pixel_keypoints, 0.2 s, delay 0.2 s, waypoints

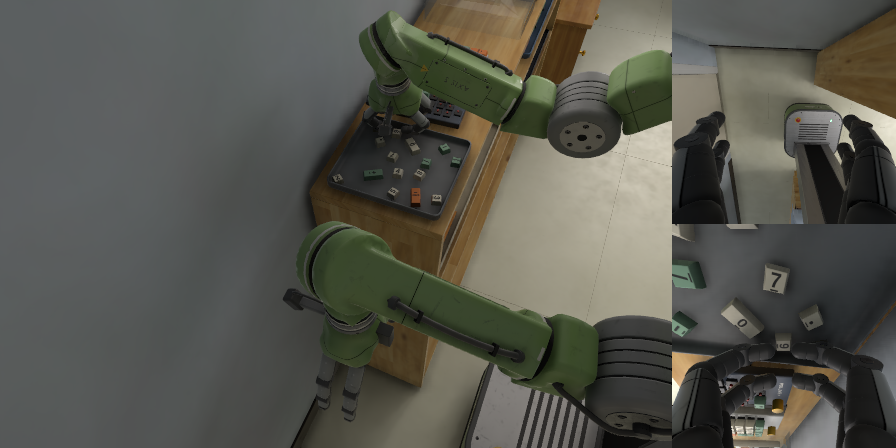R 123 -199 1012, 17 29 94, -96 -16 22, 16, tips 18 -16 131, 18 16 130, -18 16 130, -18 -16 131. L 32 183 706, 10 56 82, 43 -77 48, 126, tips 18 74 147, 18 -74 147, -18 -74 147, -18 74 147. Base. Camera 749, -9 -56 -82

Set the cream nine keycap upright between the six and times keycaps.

R557304504568352505553350503t500500500i500500500m500500500r500500500 L516644501 B500500500
